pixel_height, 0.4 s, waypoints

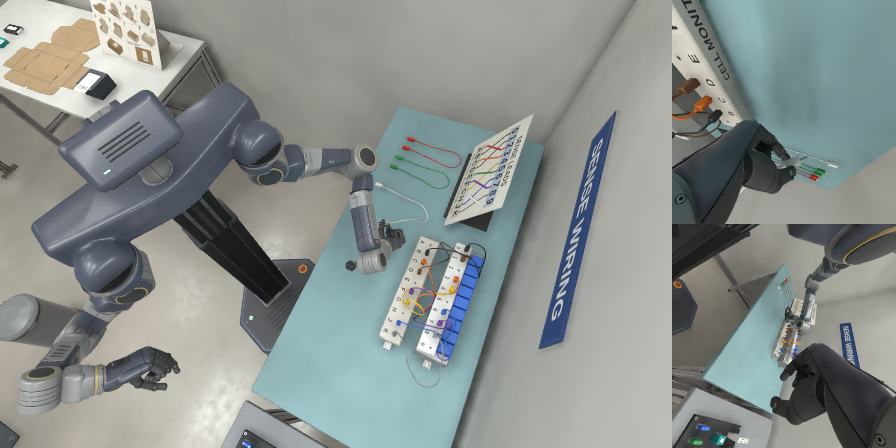R -496 874 51, 46 82 -33, 58 0 81, 14, tips 15 26 124, 15 68 125, 6 43 74, -10 40 66, -22 39 59. L 37 1127 538, -1 20 98, -56 -81 16, 1, tips 17 -36 124, 16 -58 125, 6 -45 62, -10 -43 56, -22 -42 51. Base. Camera 1222, -11 89 44, 99 12 0

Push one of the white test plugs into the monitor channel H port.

R167377348500501500499t500500500i500500500m500500499r500500500l500500500 L387235103502517470499t500490497i502511497m500501501r499500500l501501500 B500500500
